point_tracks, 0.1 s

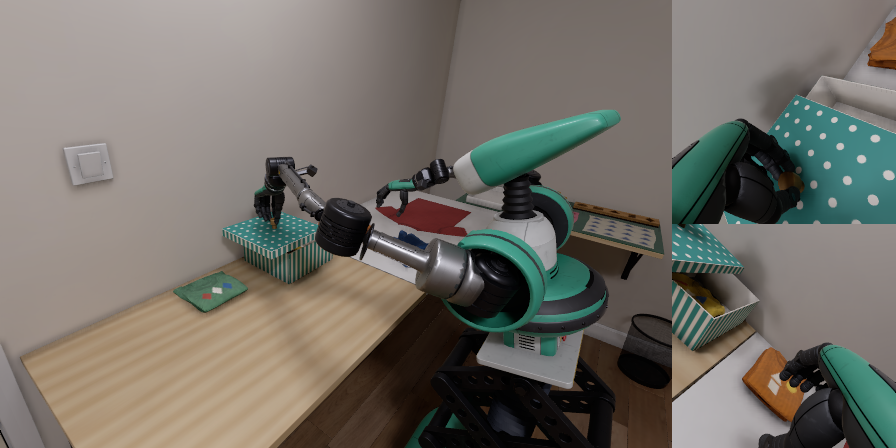R 190 -55 1279, -25 80 54, -84 -46 29, 62, tips 15 8 124, 21 85 126, 4 85 125, -12 86 122, -28 88 109. L -191 -18 1119, -4 91 41, 46 38 -80, 14, tips 15 -32 124, 21 -61 125, 4 -61 125, -12 -56 122, -28 -57 109. Base. Camera 648, 5 -91 -41
0: (399.9, 178.3, 1.215)
1: (398.4, 212.7, 1.267)
2: (378.1, 202.4, 1.291)
3: (0.015, 0.008, 0.124)
4: (0.021, 0.085, 0.126)
5: (0.004, 0.085, 0.125)
6: (-0.012, 0.086, 0.122)
7: (-0.028, 0.088, 0.109)
10: (272.9, 180.4, 1.070)
11: (275.9, 219.2, 1.106)
12: (272.3, 215.1, 1.133)
13: (0.015, -0.032, 0.124)
14: (0.021, -0.061, 0.125)
15: (0.004, -0.061, 0.125)
16: (-0.012, -0.056, 0.122)
17: (-0.028, -0.057, 0.109)
base: (0.000, 0.000, 0.000)

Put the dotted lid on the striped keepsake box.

0: (400.0, 178.3, 1.215)
1: (398.4, 212.7, 1.267)
2: (378.1, 202.5, 1.291)
5: (0.004, 0.086, 0.126)
10: (277.6, 178.5, 1.094)
11: (279.6, 215.5, 1.137)
12: (277.5, 213.1, 1.153)
13: (0.018, -0.058, 0.114)
14: (0.020, -0.045, 0.119)
15: (0.004, -0.051, 0.120)
